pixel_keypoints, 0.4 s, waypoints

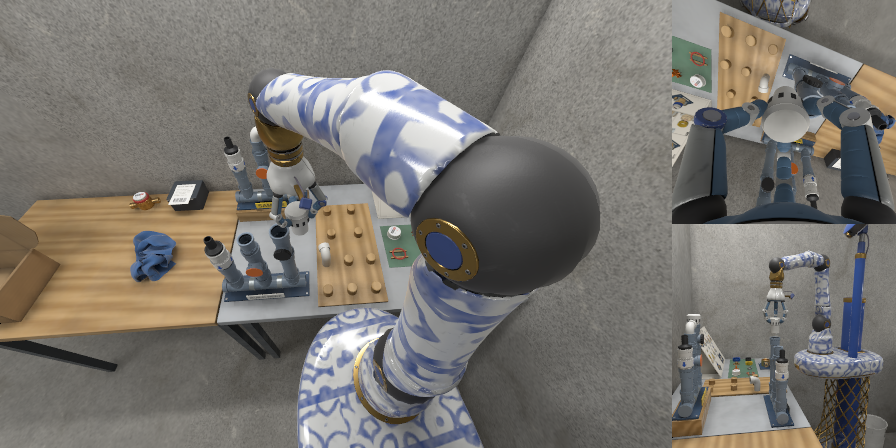R -85 -26 558, 1 62 79, -99 -8 8, 46, tips 0 -29 145, 28 16 146, -27 16 146. Base. Camera 796, 0 -62 -78

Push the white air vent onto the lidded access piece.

R424411494449477496426474493t500534481i458475469m542475469 B500500500
